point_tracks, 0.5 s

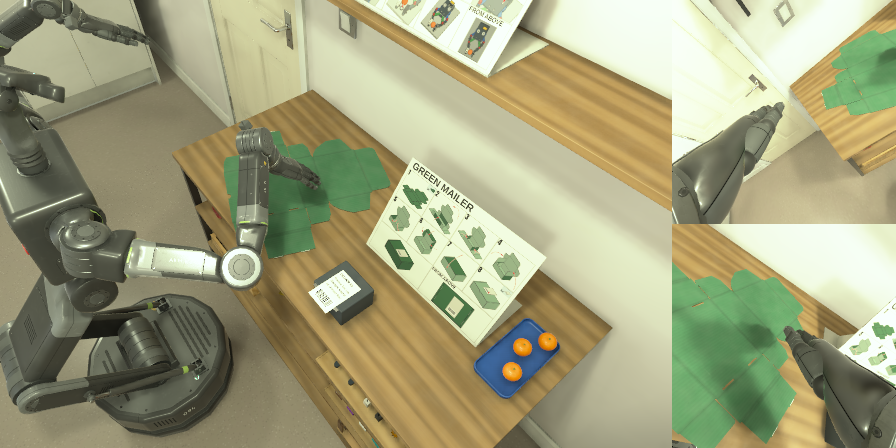R -152 -101 1307, -20 66 72, 85 -25 47, 29, tips 55 104 74, 26 143 97, 4 153 102, -17 145 98, -39 120 89. L -652 -494 1377, 0 63 78, -80 47 -37, 29, tips 55 -104 74, 27 -143 97, 5 -153 102, -17 -145 97, -39 -121 88. Base. Camera 1932, 0 -63 -78
0: (286.4, 154.5, 1.220)
1: (273.1, 189.1, 1.295)
2: (288.8, 185.4, 1.318)
3: (0.055, 0.104, 0.074)
4: (0.026, 0.143, 0.097)
5: (0.004, 0.153, 0.102)
6: (-0.017, 0.145, 0.098)
7: (-0.039, 0.120, 0.089)
10: (99.7, 17.5, 1.284)
11: (107.7, 59.6, 1.368)
12: (123.8, 54.1, 1.386)
13: (0.055, -0.104, 0.074)
14: (0.027, -0.143, 0.097)
15: (0.005, -0.153, 0.102)
16: (-0.017, -0.145, 0.097)
17: (-0.039, -0.121, 0.088)
base: (0.000, 0.000, 0.000)

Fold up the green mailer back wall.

0: (289.5, 166.2, 1.212)
1: (269.0, 199.2, 1.276)
2: (285.5, 199.3, 1.300)
5: (0.004, 0.154, 0.102)
7: (-0.040, 0.122, 0.085)
10: (99.8, 17.6, 1.284)
11: (107.8, 59.7, 1.368)
12: (123.9, 54.2, 1.386)
16: (-0.018, -0.144, 0.098)
17: (-0.040, -0.123, 0.085)
